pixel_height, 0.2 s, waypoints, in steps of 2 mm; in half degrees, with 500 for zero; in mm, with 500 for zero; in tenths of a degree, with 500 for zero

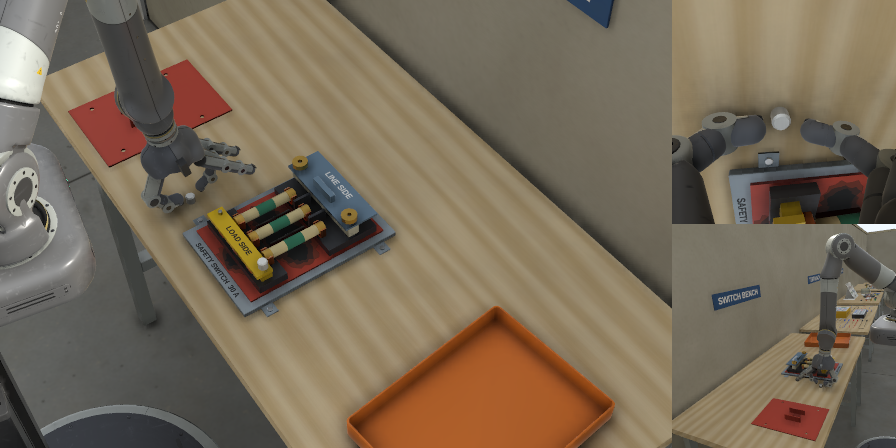R -332 1415 1315, 13 99 9, 82 -16 55, 29, tips 0 -28 158, 30 119 162, 0 25 160, -30 119 162. Base. Camera 2293, -3 75 66, 100 4 0

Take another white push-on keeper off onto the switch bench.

R189184455500500500500t500500500i500505496m500500500r500505496 B500500501
